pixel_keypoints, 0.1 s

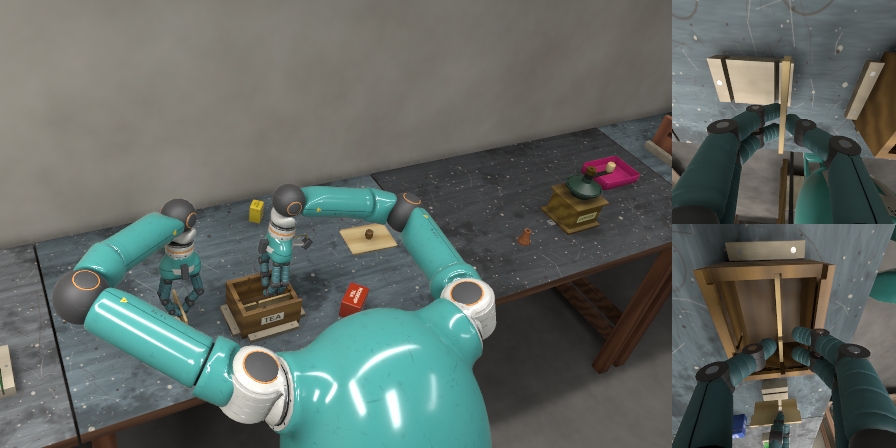R -158 144 1538, -24 83 50, 48 55 -69, 15, tips 0 -17 145, 12 16 147, -12 15 147. L -346 186 1468, -9 87 49, 88 -16 44, 0, tips 0 8 145, 12 -9 147, -12 -9 146. Base. Camera 1227, 12 -75 -65

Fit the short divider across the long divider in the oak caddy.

R455517501437567507452595491t500479500i500521499m500522500 L368538505375603506363607504t500475485i500522489m500519490 B500500500
